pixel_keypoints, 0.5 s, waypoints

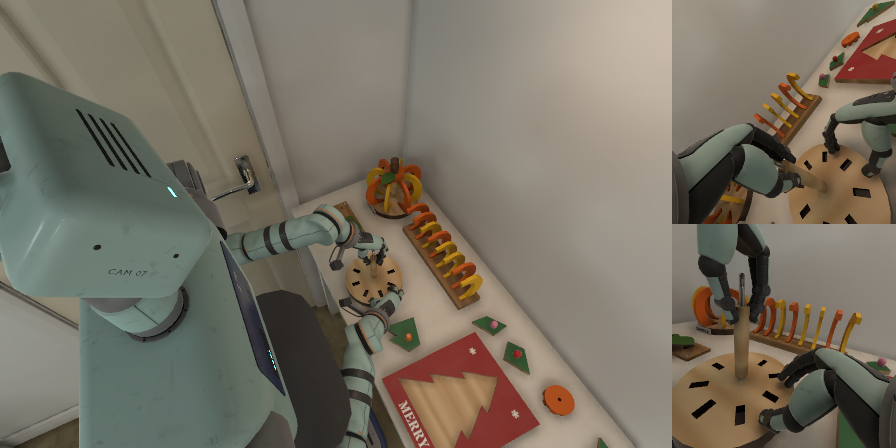R 121 189 970, -11 -1 99, 89 -45 9, 41, tips 13 13 105, 18 66 105, 3 66 105. L 94 92 938, 13 60 79, -96 26 -5, 11, tips 12 -28 104, 20 -51 105, 5 -53 105. Base. Camera 936, -10 -59 -80

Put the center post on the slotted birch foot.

R556622505533616504555598505t492495499m500501501 L533513505532555505539552505t501490497i499505499m500505498 B500500500
